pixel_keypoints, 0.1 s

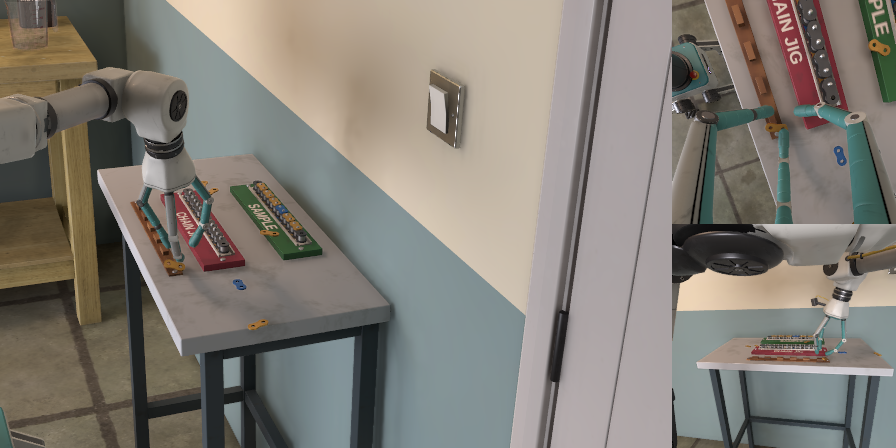R -259 38 1678, 2 76 65, 90 27 -34, 31, tips 0 -22 199, 19 11 199, -19 11 199. Base. Camera 756, 3 -91 -40

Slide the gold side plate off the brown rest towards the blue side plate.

R336451501332528501358541501i500500500m499500500
